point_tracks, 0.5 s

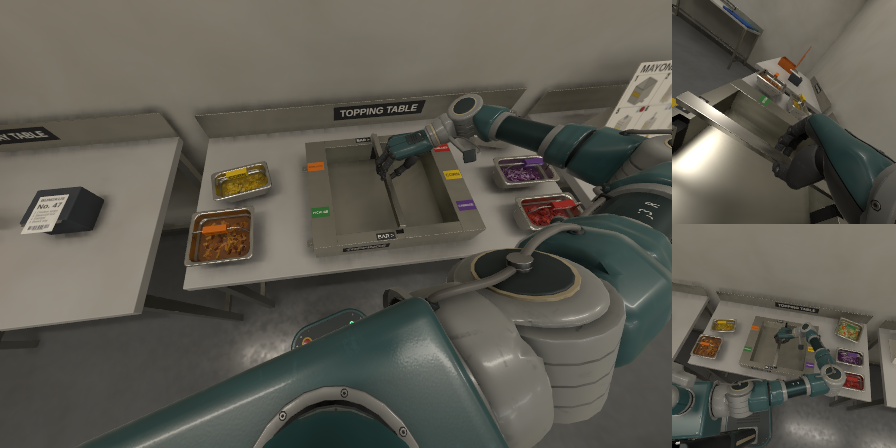R 145 -138 631, -30 49 82, -95 -3 -32, 13, tips 15 31 124, 23 59 125, 6 59 125, -10 43 56, -22 42 51. Base. Camera 621, 0 -44 -90
0: (410.7, 140.0, 0.533)
1: (391.4, 174.5, 0.637)
2: (381.3, 173.3, 0.626)
3: (0.015, 0.031, 0.124)
4: (0.023, 0.059, 0.125)
5: (0.006, 0.059, 0.125)
6: (-0.010, 0.043, 0.056)
7: (-0.022, 0.042, 0.051)
base: (0.000, 0.000, 0.000)

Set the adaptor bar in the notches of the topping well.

0: (409.6, 147.6, 0.551)
1: (388.6, 178.3, 0.655)
2: (382.6, 177.7, 0.649)
3: (0.017, 0.049, 0.118)
4: (0.022, 0.050, 0.122)
5: (0.005, 0.050, 0.121)
6: (-0.010, 0.042, 0.056)
7: (-0.021, 0.041, 0.052)
